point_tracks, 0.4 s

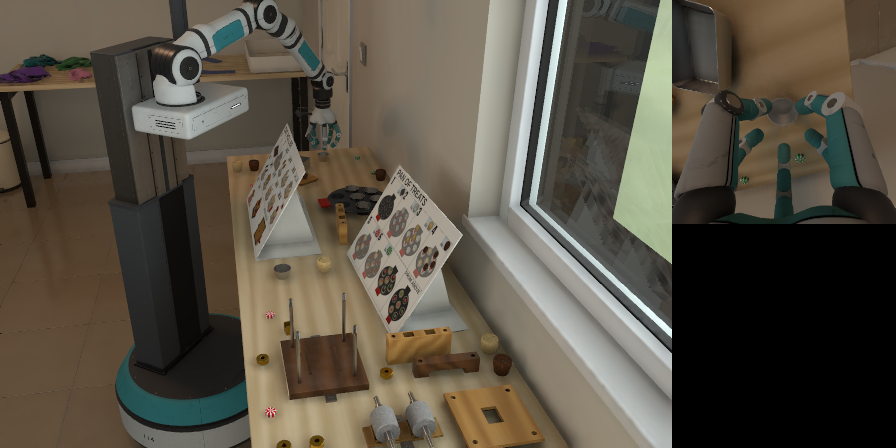R -49 -315 2484, 1 89 46, 91 -20 37, 56, tips 0 -36 146, 34 -11 146, 21 29 146, -21 29 146, -34 -11 146. Base. Camera 1773, 0 -89 -46
0: (322.0, 113.0, 2.429)
1: (313.6, 144.1, 2.470)
2: (331.3, 141.2, 2.498)
3: (0.000, -0.036, 0.146)
4: (0.034, -0.011, 0.146)
5: (0.021, 0.029, 0.146)
6: (-0.021, 0.029, 0.146)
7: (-0.034, -0.011, 0.146)
base: (0.000, 0.000, 0.000)

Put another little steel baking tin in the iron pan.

0: (321.9, 121.6, 2.444)
1: (313.3, 152.4, 2.484)
2: (331.3, 149.4, 2.513)
3: (0.000, -0.037, 0.147)
4: (0.035, -0.012, 0.147)
5: (0.022, 0.030, 0.147)
6: (-0.021, 0.030, 0.147)
7: (-0.035, -0.011, 0.147)
